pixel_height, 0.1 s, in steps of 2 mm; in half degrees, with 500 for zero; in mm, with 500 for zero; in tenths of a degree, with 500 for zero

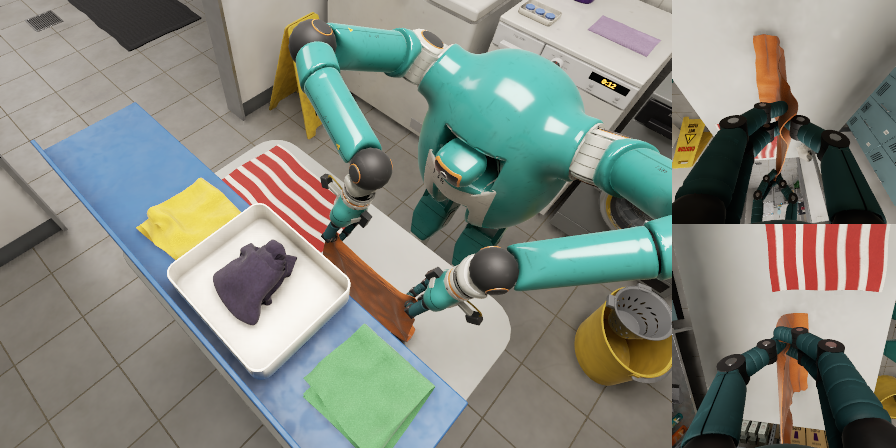R 17 772 480, -23 97 4, 67 13 73, 0, tips 0 -5 145, 12 -3 143, -12 6 148. L 170 788 333, -36 92 16, -65 -13 -75, 0, tips 0 4 145, 12 -4 146, -12 -1 147. Base. Camera 1809, 2 83 55, 100 -2 0

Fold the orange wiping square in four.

R329243511500500500501t500530479i500484490m500471483 L404310503500500500500t500470479i500526485m500525484 B500500500
